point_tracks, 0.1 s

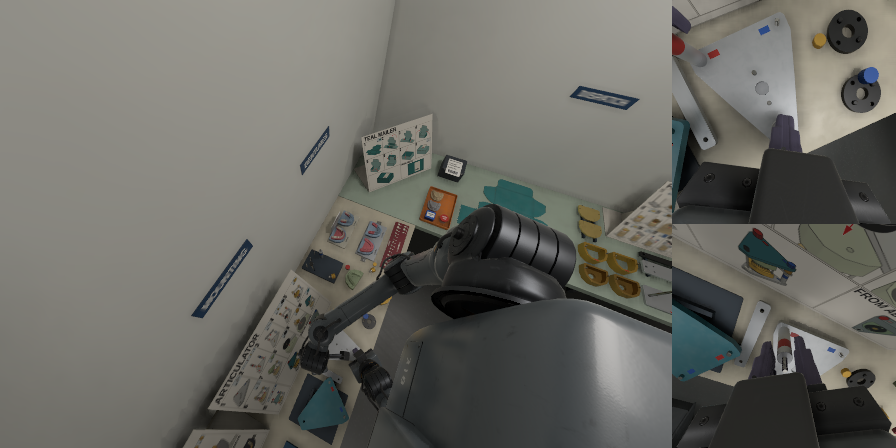R -59 475 813, 0 48 88, -20 -86 47, 27. L 78 488 846, -21 13 97, 86 -45 25, 0. Base. Camera 1019, 0 -48 -88
0: (316.3, 355.3, 0.707)
1: (319.8, 361.3, 0.802)
2: (317.7, 346.7, 0.824)
10: (366.8, 367.9, 0.730)
11: (357.8, 350.6, 0.849)
12: (353.4, 353.7, 0.844)
base: (0.000, 0.000, 0.000)

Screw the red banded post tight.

0: (316.3, 354.9, 0.708)
1: (322.5, 359.5, 0.805)
2: (315.0, 347.7, 0.822)
10: (366.7, 367.9, 0.732)
11: (357.8, 350.7, 0.851)
12: (353.4, 353.9, 0.846)
